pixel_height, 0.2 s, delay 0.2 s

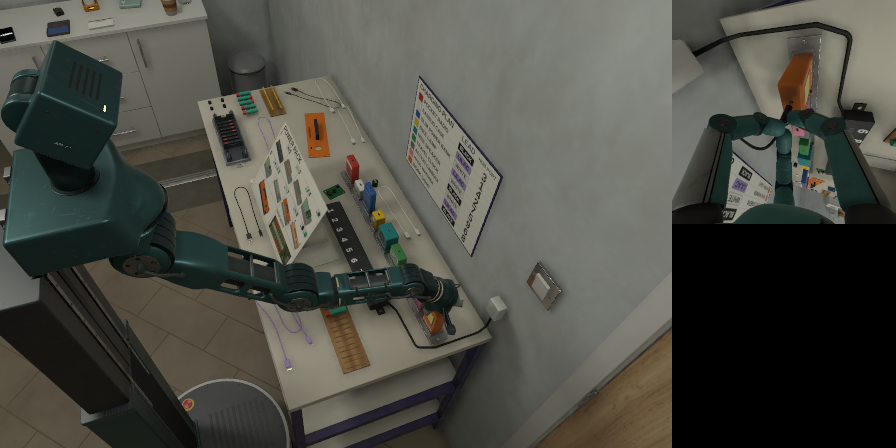R 295 1151 686, 21 90 38, -95 9 31, 3, tips 0 -8 136, 11 7 152, -7 4 138. Base. Camera 1298, 1 77 64, 100 -1 0

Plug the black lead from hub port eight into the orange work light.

R438299148500500500497t500509494i497498500m512493489 B500500500
